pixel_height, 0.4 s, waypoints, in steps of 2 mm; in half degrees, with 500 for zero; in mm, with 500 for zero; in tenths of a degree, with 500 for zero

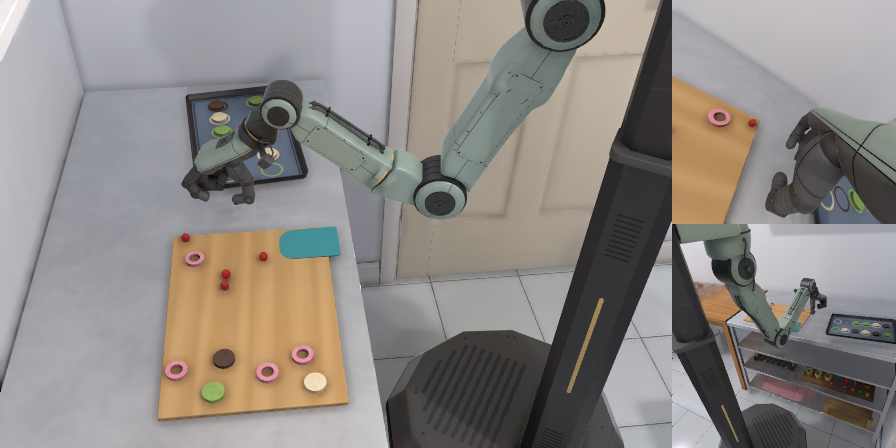R -227 948 1129, -3 100 1, -99 -3 12, 27, tips 22 24 129, 22 89 130, 8 52 89, -14 49 80. Base. Camera 1796, 0 67 75, 100 0 0

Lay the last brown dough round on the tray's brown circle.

R220251424499494500499t500500500i500500500m500500500r500500500 B500500500
